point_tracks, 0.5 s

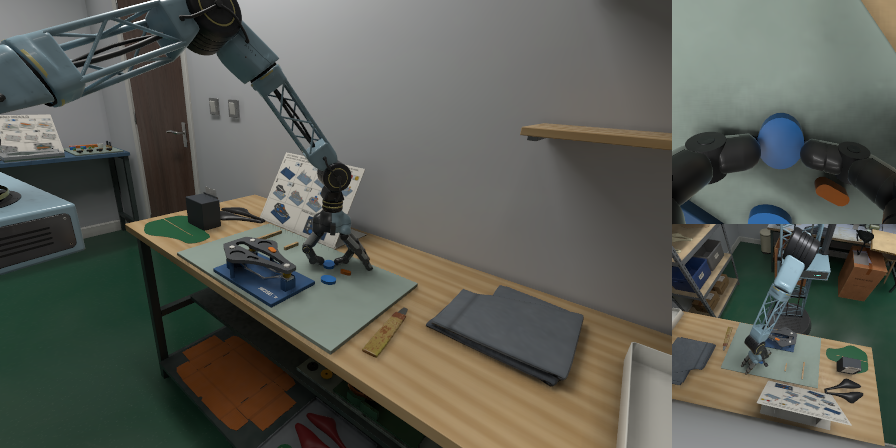R -19 122 1059, -5 93 35, 100 2 8, 28, tips 0 -29 158, 30 117 163, 0 22 159, -30 117 163. Base. Camera 514, 4 -93 -36
0: (330.6, 226.3, 1.017)
1: (321.0, 262.6, 1.057)
2: (336.7, 262.8, 1.061)
3: (0.000, -0.029, 0.158)
4: (0.030, 0.117, 0.163)
5: (0.000, 0.022, 0.159)
6: (-0.030, 0.117, 0.163)
base: (0.000, 0.000, 0.000)

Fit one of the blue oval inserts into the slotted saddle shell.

0: (326.8, 217.0, 1.005)
1: (319.8, 254.2, 1.045)
2: (330.7, 254.1, 1.050)
3: (0.000, -0.026, 0.157)
4: (0.030, 0.102, 0.172)
5: (0.000, 0.018, 0.158)
6: (-0.030, 0.103, 0.172)
